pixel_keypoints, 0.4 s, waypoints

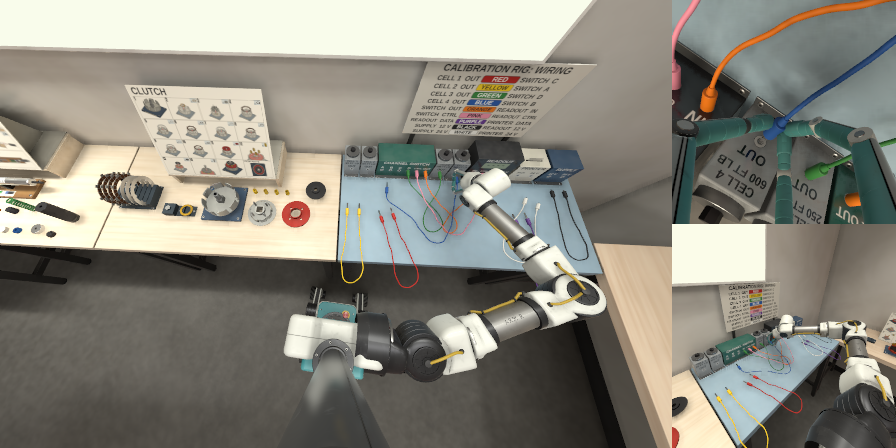R 540 -193 1014, 10 -21 97, -99 3 11, 6, tips 0 -18 198, 3 4 198, -5 3 198. Base. Camera 927, -1 -36 -93

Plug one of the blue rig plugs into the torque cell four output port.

R629432505622431503611431505t500523491i472482483m529483484 B500501500
